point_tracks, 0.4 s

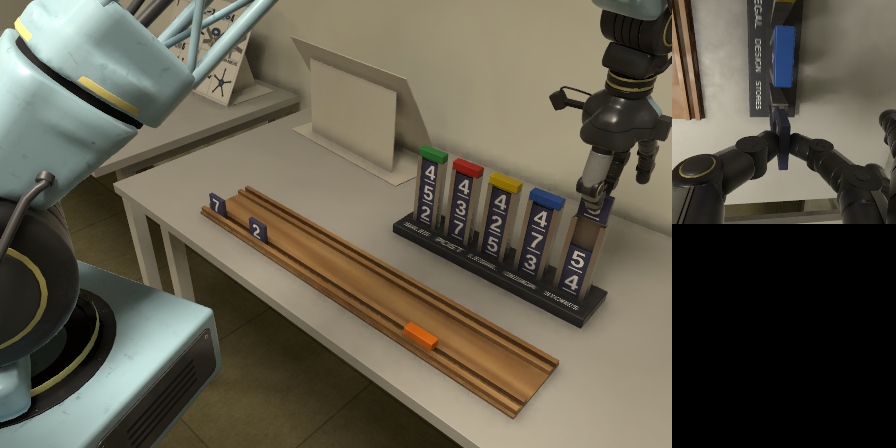R 412 -47 875, 8 77 63, 69 -50 52, 2, tips 0 -14 175, 30 97 176, 0 11 177, -30 95 176. Camera 678, 0 -83 -56
0: (617.0, 125.1, 0.799)
1: (595.5, 196.3, 0.869)
2: (601.8, 189.7, 0.880)
3: (0.000, -0.014, 0.175)
4: (0.030, 0.097, 0.176)
5: (0.000, 0.011, 0.177)
6: (-0.030, 0.095, 0.176)

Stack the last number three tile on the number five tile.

0: (611.5, 142.0, 0.814)
1: (590.8, 210.6, 0.884)
2: (597.1, 204.0, 0.895)
3: (0.000, -0.016, 0.175)
5: (0.000, 0.012, 0.178)
